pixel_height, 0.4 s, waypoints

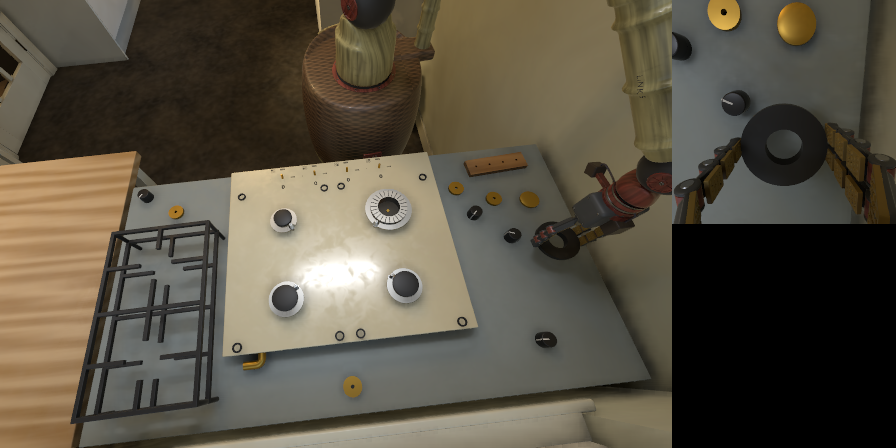R 500 674 270, 0 100 -1, 99 0 13, 93. Base. Camera 747, -3 91 42, 100 4 0

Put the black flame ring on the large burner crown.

R490218102500499501490 B500500500
